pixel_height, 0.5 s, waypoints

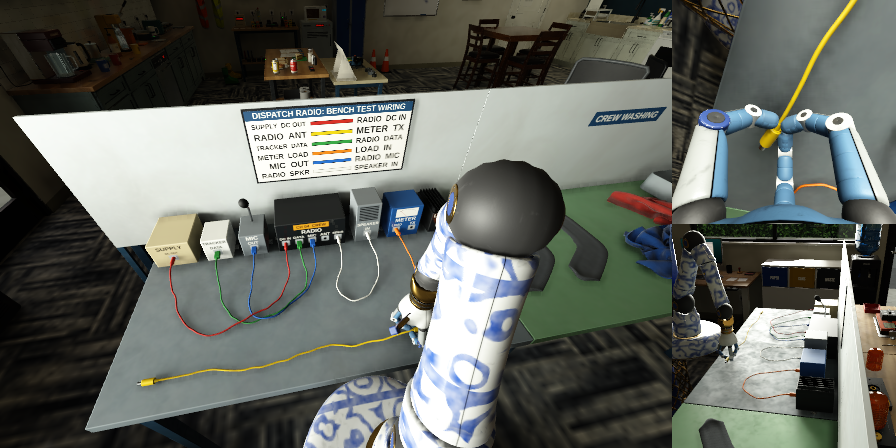R 200 705 351, -1 100 0, -18 -1 98, 5, tips 0 -15 132, 3 3 131, -9 7 131. Base. Head -10 42. Camera 721, 0 67 74, 100 0 0

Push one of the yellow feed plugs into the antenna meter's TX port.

R415295077506460490495t500509494i491494492m509493493 B500500500
